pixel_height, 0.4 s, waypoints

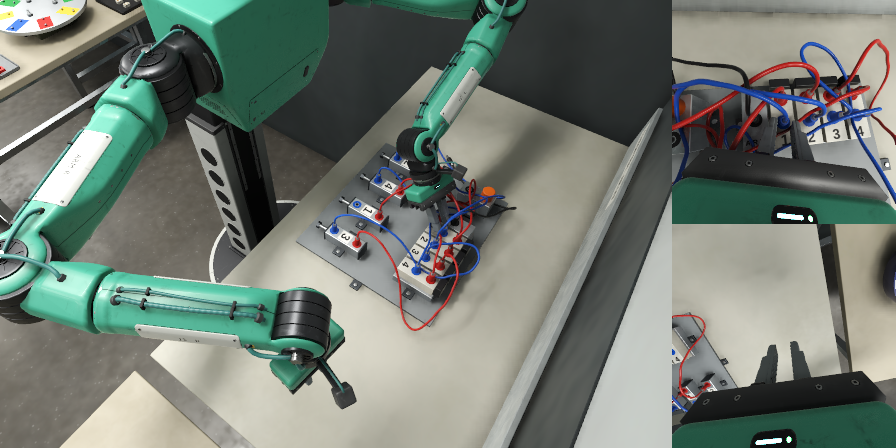R -43 743 217, 2 100 0, -69 1 -72, 20. L 247 870 603, 35 83 -44, -78 0 -63, 20. Base. Camera 956, 0 82 57, 100 1 0

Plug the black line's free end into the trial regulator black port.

R312370214 L436198156499500499500 B500500500
